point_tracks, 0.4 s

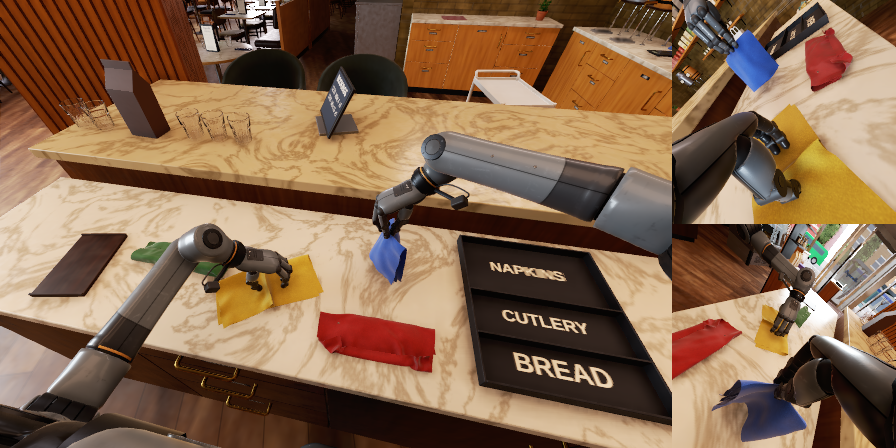R 129 18 651, 1 71 71, -100 0 2, 0, tips 16 40 124, 24 53 126, 6 52 125, -13 48 121. L -173 161 719, 1 68 73, -96 22 -19, 47, tips 16 -15 123, 26 -77 124, 6 -79 124, -15 -78 121. Base. Head 12 46. Camera 644, 0 -70 -72
0: (395.6, 191.2, 0.566)
1: (392.5, 230.3, 0.651)
2: (384.2, 230.3, 0.651)
3: (0.016, 0.040, 0.124)
4: (0.024, 0.053, 0.126)
5: (0.006, 0.052, 0.125)
6: (-0.013, 0.048, 0.121)
10: (260.6, 256.6, 0.631)
11: (257.6, 286.4, 0.712)
12: (282.7, 279.9, 0.725)
13: (0.016, -0.015, 0.123)
14: (0.026, -0.077, 0.124)
15: (0.006, -0.079, 0.124)
16: (-0.015, -0.078, 0.121)
base: (0.000, 0.000, 0.000)
head: (0.201, 0.799)

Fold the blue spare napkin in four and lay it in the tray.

0: (396.2, 191.3, 0.568)
1: (393.0, 230.3, 0.652)
2: (384.8, 230.3, 0.653)
3: (0.021, 0.072, 0.109)
4: (0.022, 0.032, 0.116)
5: (0.006, 0.042, 0.120)
6: (-0.012, 0.049, 0.121)
10: (261.5, 257.6, 0.636)
11: (255.8, 288.0, 0.716)
12: (285.8, 280.5, 0.731)
13: (0.018, -0.006, 0.124)
14: (0.027, -0.085, 0.125)
15: (0.006, -0.083, 0.125)
16: (-0.015, -0.083, 0.121)
base: (0.000, 0.000, -0.001)
